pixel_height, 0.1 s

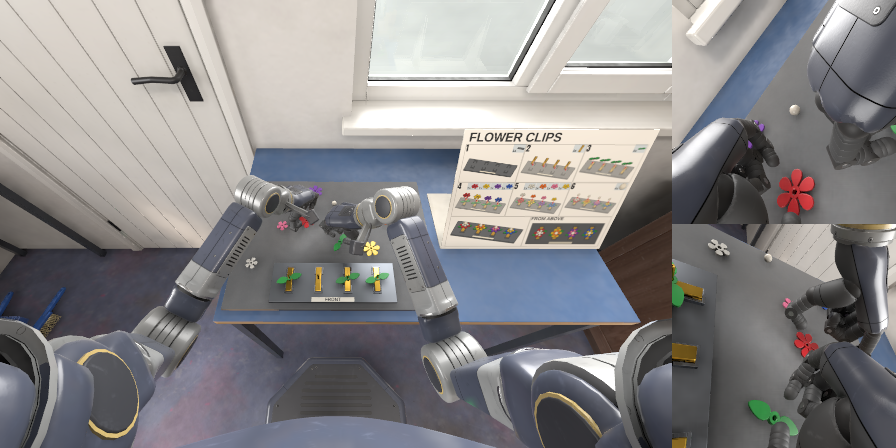R 10 605 356, 1 100 0, -86 0 51, 12, tips 17 28 106, 17 66 108, 6 43 74, -10 40 66, -21 39 60. L -83 603 424, 0 100 0, -46 0 -89, 29, tips 16 -17 107, 16 -77 107, 6 -44 74, -10 -40 66, -21 -39 59. Base. Head 0 56. Camera 628, 0 83 56, 100 0 0

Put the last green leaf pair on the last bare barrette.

R339239020500500500499t500500500i500500500m500500500r500500500l500500500 L305217022500500500499t500500500i499500500m500500500r500500500l500500500 E500500
